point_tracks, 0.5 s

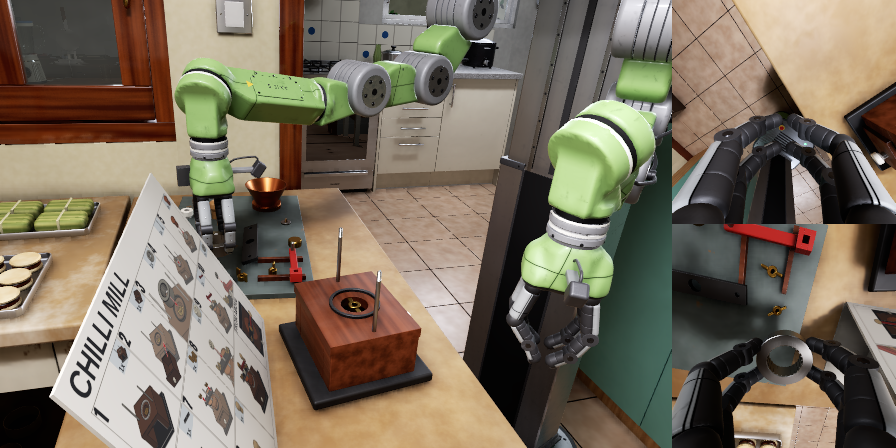R -210 26 839, -5 91 41, 36 40 -84, 46, tips 19 -30 147, 18 32 147, -18 32 146, -18 -31 146. L 257 151 599, -4 91 42, -94 -18 28, 4, tips 18 10 147, 18 -10 147, -18 -10 147, -18 10 147. Base. Camera 490, 5 -91 -42
0: (209.8, 172.1, 0.790)
1: (211.0, 230.2, 0.867)
2: (216.8, 246.5, 0.812)
3: (0.019, -0.030, 0.147)
4: (0.018, 0.032, 0.147)
5: (-0.018, 0.032, 0.146)
6: (-0.018, -0.031, 0.146)
10: (566.5, 259.8, 0.548)
11: (532.4, 342.4, 0.602)
12: (553.1, 347.2, 0.595)
13: (0.018, 0.010, 0.147)
14: (0.018, -0.010, 0.147)
15: (-0.018, -0.010, 0.147)
16: (-0.018, 0.010, 0.147)
base: (0.000, 0.000, 0.000)

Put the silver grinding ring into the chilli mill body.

0: (255.5, 145.2, 0.680)
1: (253.6, 216.2, 0.751)
2: (261.4, 229.9, 0.708)
3: (0.019, -0.018, 0.144)
4: (0.018, 0.015, 0.143)
5: (-0.018, 0.016, 0.142)
6: (-0.018, -0.015, 0.143)
10: (567.0, 260.2, 0.548)
11: (533.1, 342.8, 0.602)
12: (553.4, 347.6, 0.595)
13: (0.018, 0.010, 0.146)
